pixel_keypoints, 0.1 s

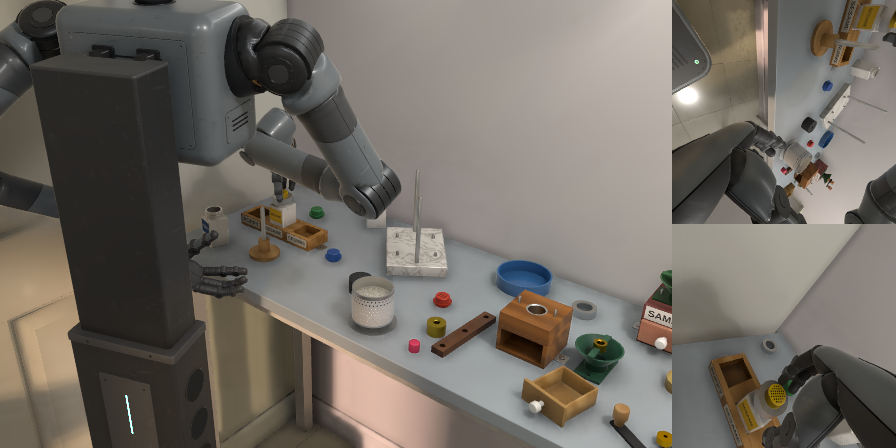R -128 -83 1723, 0 90 44, 19 -43 88, 54, tips 17 11 123, 27 82 125, 6 82 125, -13 40 66. L -214 64 1385, 93 -26 -27, -37 -70 -61, 96, tips 17 13 122, 29 -106 123, 6 -107 125, -18 -107 121. Base. Camera 818, 0 -90 -45

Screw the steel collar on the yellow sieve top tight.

R445378499442458497451439501t500499500i501500500m500500500r500500500 L338570500
